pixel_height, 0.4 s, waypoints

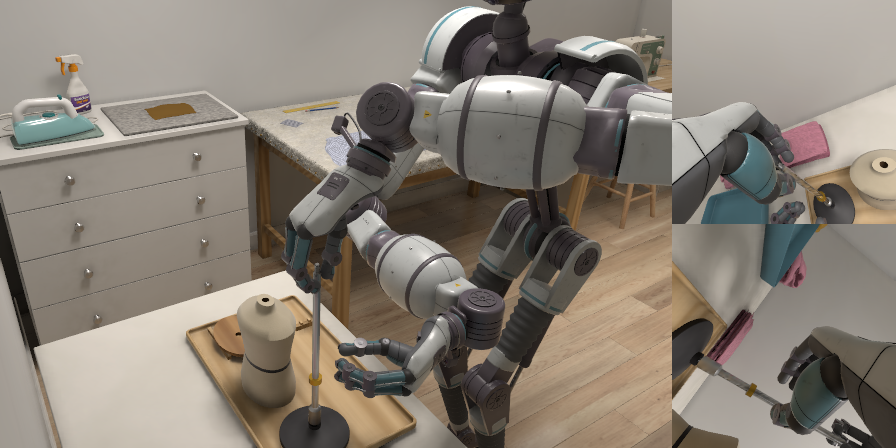R 39 657 747, -100 -1 9, -9 0 -100, 32, tips 21 32 153, 30 84 155, 6 84 154. L -13 489 750, -1 100 2, 70 -1 71, 17, tips 21 -39 154, 34 -77 155, 9 -77 155. Camera 833, 1 48 88, 100 -3 0

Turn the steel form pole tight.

R347360177500500500501t500501500i500500500m500500500 L315271344500396498501t500501500i500501500m500500501
